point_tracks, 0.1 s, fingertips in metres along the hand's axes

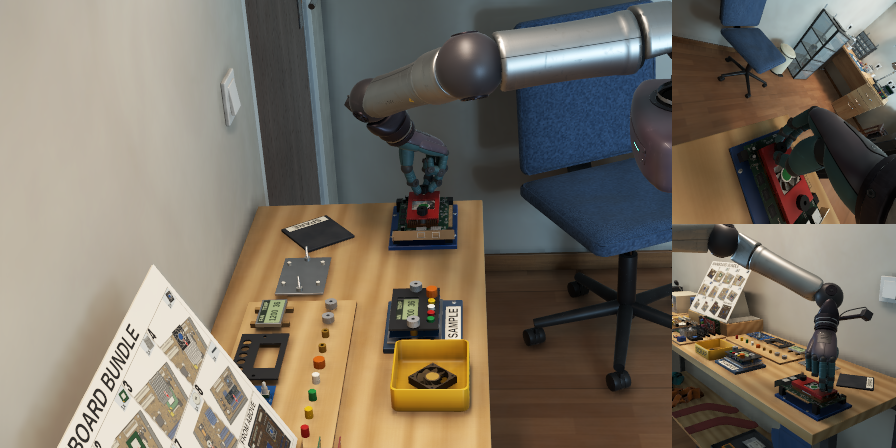R 164 -71 2076, 8 89 45, 83 -30 46, 10, tips 15 35 124, 23 60 126, 6 60 125, -10 41 58, -21 41 53. Base. Camera 1756, -8 -89 -44
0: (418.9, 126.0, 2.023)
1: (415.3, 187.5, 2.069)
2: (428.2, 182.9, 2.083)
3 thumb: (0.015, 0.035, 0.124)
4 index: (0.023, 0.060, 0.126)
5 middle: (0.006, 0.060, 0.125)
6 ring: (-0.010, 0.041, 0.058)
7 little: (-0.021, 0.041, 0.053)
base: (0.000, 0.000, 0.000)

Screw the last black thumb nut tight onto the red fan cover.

0: (418.5, 126.1, 2.024)
1: (416.3, 185.5, 2.078)
2: (426.9, 185.0, 2.077)
3 thumb: (0.017, 0.053, 0.118)
4 index: (0.022, 0.050, 0.122)
5 middle: (0.006, 0.052, 0.122)
6 ring: (-0.010, 0.041, 0.057)
7 little: (-0.021, 0.041, 0.051)
